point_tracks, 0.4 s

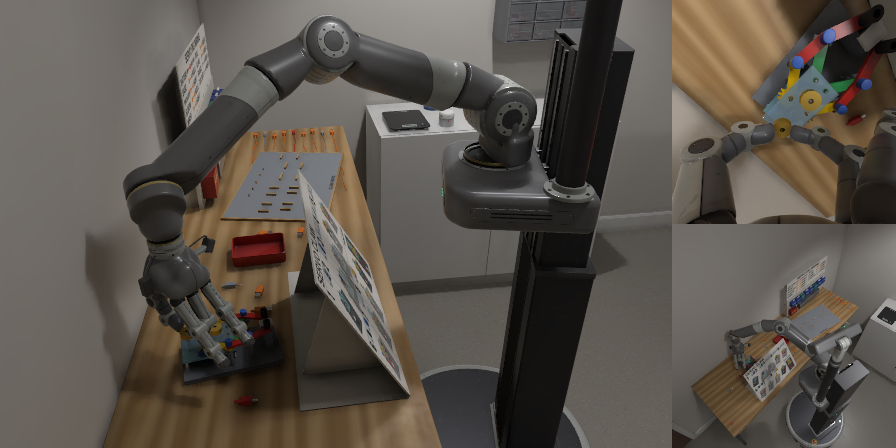R -273 198 1025, 6 88 48, 83 22 -51, 17, tips 0 -23 158, 30 123 158, 0 17 160, -30 120 161. Base. Camera 1611, -4 -87 -50
0: (173.4, 276.5, 0.967)
1: (179.3, 327.4, 1.034)
2: (193.5, 334.0, 1.015)
3: (0.000, -0.023, 0.158)
4: (0.030, 0.123, 0.158)
5: (0.000, 0.017, 0.160)
6: (-0.030, 0.120, 0.161)
base: (0.000, 0.000, 0.000)

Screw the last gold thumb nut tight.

0: (173.5, 276.8, 0.968)
1: (184.6, 327.9, 1.034)
2: (186.1, 335.1, 1.015)
3: (0.000, -0.019, 0.157)
4: (0.030, 0.115, 0.165)
5: (0.000, 0.012, 0.158)
6: (-0.030, 0.117, 0.164)
